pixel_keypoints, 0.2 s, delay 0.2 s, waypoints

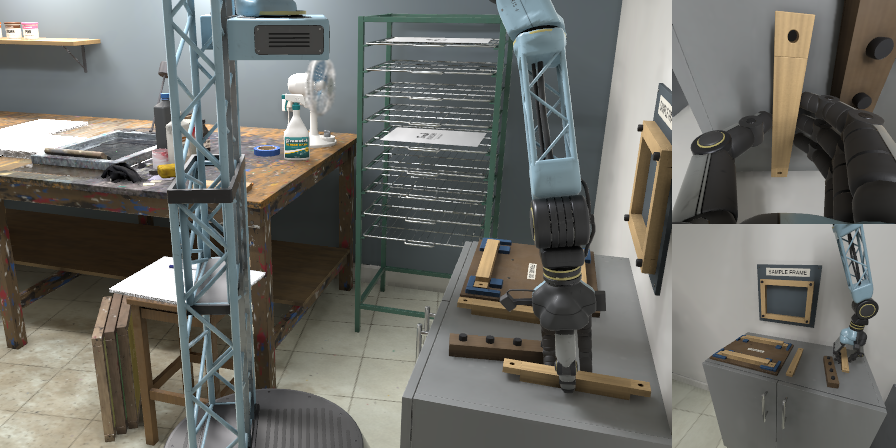R 401 255 1144, 16 93 32, 30 -36 88, 27, tips 0 -26 176, 30 25 178, 0 25 178, -30 24 178. Camera 641, 0 -95 -33

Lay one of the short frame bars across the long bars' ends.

R725623499729722505729708492t500518494i500492498m500492498r500491498
